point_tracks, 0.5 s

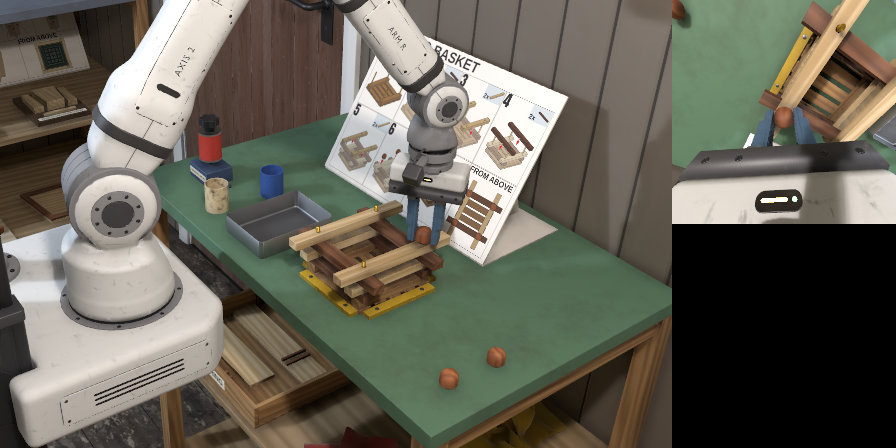R 135 15 1381, -4 85 52, -95 -19 25, 25. Base. Camera 828, 3 -85 -53
0: (430.0, 163.1, 1.318)
1: (437.3, 235.4, 1.375)
2: (408.5, 229.6, 1.387)
base: (0.000, 0.000, 0.000)

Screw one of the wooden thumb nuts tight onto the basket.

0: (430.3, 163.7, 1.319)
1: (435.4, 242.3, 1.361)
2: (410.9, 224.3, 1.403)
